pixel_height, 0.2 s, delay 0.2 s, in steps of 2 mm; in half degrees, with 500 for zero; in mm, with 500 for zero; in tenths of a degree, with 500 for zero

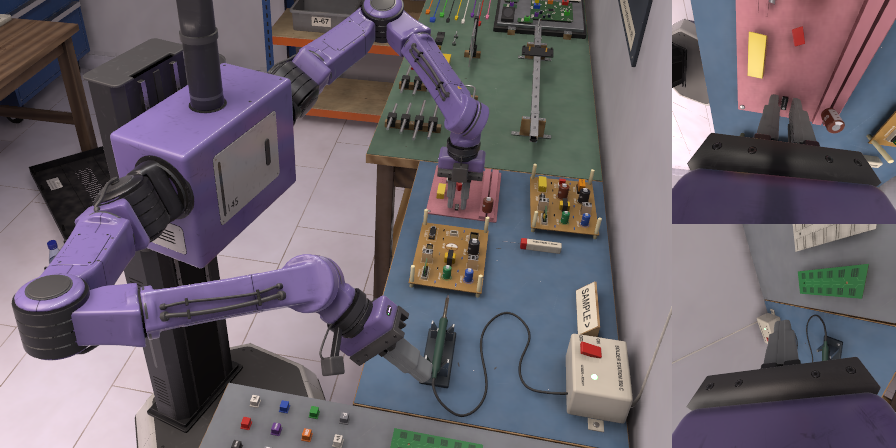R 116 795 706, 74 64 -18, -63 77 15, 0. L 259 922 1304, 0 100 0, 98 0 -21, 17. Base. Camera 1748, -1 60 80, 100 1 0

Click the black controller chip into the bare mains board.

R421368476500500500500 L456202410500500500500
